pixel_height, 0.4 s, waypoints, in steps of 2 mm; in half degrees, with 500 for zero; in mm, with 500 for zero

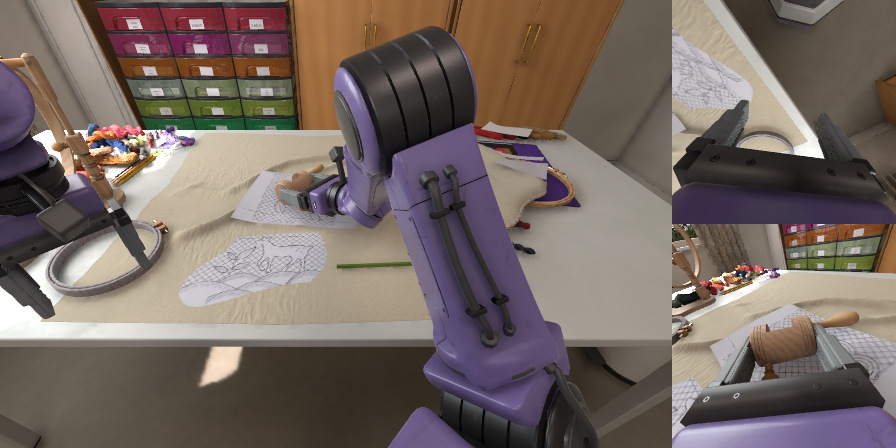R -85 385 603, -70 24 67, 69 0 73, 80. L -296 290 244, 0 100 0, -71 0 -71, 94. Camera 1189, 0 64 77, 100 0 0

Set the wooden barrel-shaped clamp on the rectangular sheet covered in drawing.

R299190395500500500490 L094278450
